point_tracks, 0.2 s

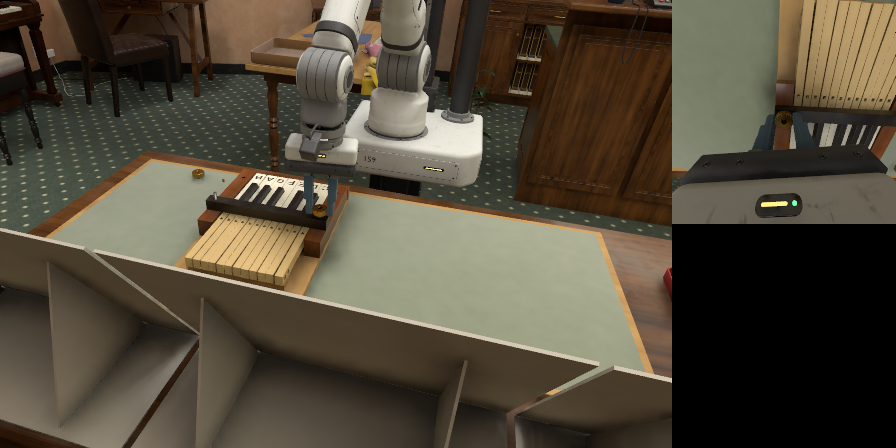R -27 -30 819, -5 83 55, -99 -10 6, 25. Base. Camera 529, 4 -83 -55
0: (321.5, 140.3, 0.752)
1: (332.2, 206.6, 0.818)
2: (306.1, 204.0, 0.820)
base: (0.000, 0.000, 0.000)

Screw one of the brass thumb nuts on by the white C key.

0: (321.5, 140.4, 0.752)
1: (336.5, 207.2, 0.817)
2: (301.7, 203.7, 0.821)
